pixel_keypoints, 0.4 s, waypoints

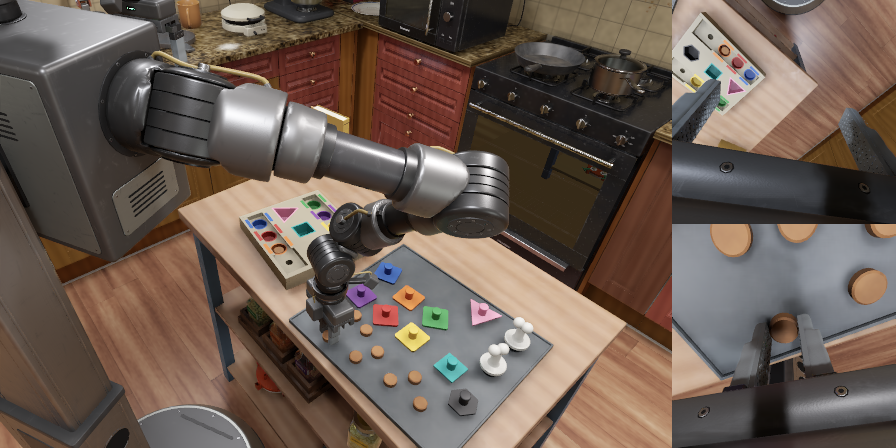R -15 226 990, -2 77 64, 51 56 -65, 26. L -334 -290 874, -2 77 64, -92 -26 28, 110. Base. Camera 832, 2 -77 -64

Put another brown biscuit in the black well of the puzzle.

R492571500487622498496641502 L303160500 B500500500
